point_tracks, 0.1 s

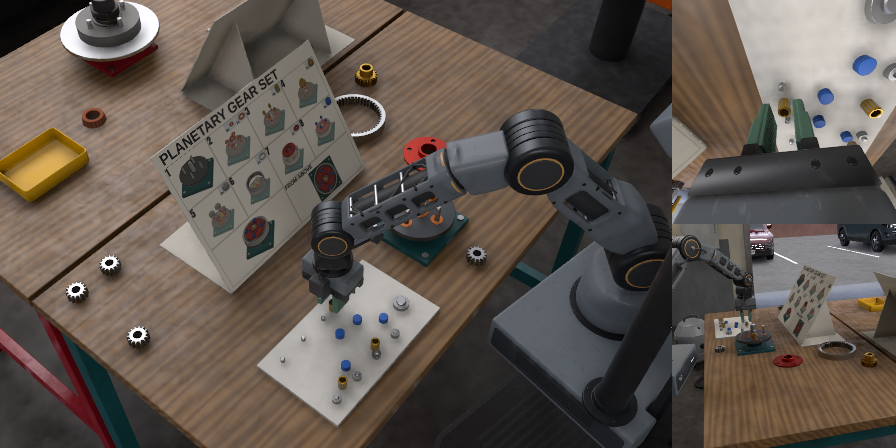R -5 132 1401, 0 65 76, 80 45 -39, 24. Base. Camera 1189, 0 -65 -76
0: (331.5, 254.7, 1.310)
1: (322.3, 290.5, 1.410)
2: (341.8, 302.3, 1.393)
base: (0.000, 0.000, 0.000)

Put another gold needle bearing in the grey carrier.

0: (331.8, 259.2, 1.319)
1: (322.5, 294.5, 1.418)
2: (341.9, 306.2, 1.401)
